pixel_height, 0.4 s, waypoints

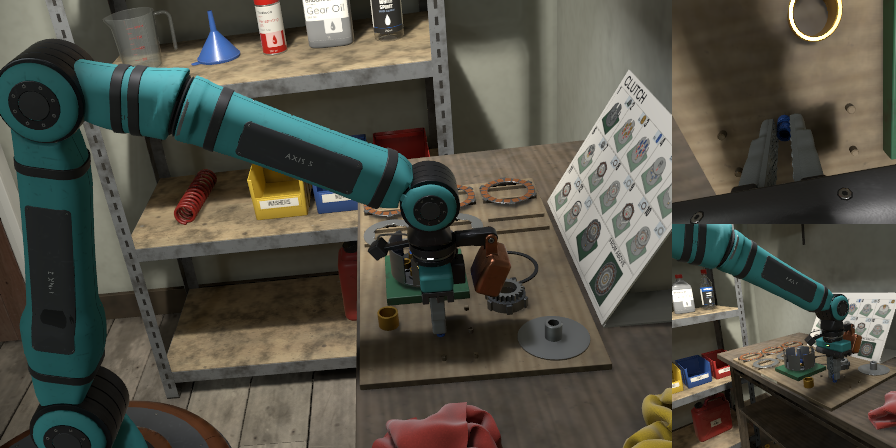R 64 755 1021, -1 100 0, 3 0 100, 13. Camera 793, -6 48 88, 99 13 0

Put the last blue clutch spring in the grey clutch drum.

R433295080500499500497
